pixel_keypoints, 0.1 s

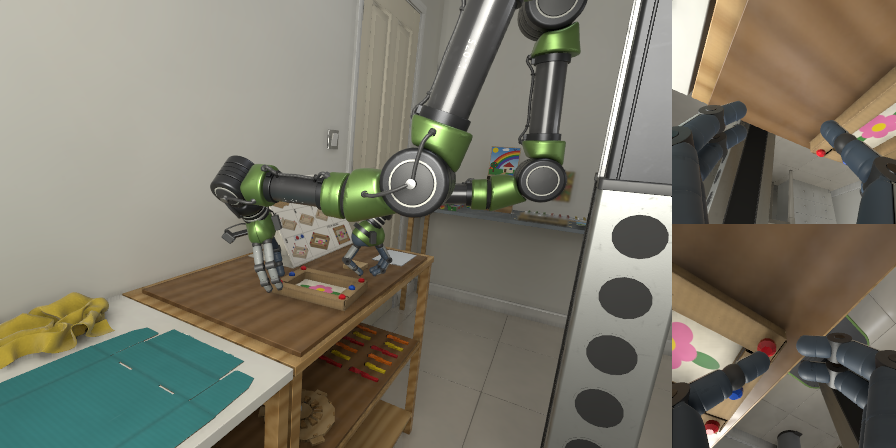R 85 140 1046, -1 97 23, 97 -5 25, 21, tips 0 -20 130, 12 18 131, -12 18 131. L -130 116 833, 25 95 20, 4 -22 98, 66, tips 0 42 146, 12 -41 147, -12 -41 147. Base. Camera 1195, 6 -97 -22

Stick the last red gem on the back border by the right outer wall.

R536494488523559485546556491t500484505i500517505m500517505 L424500500444566504436589496t500500500i500499500m500500500 B500500500
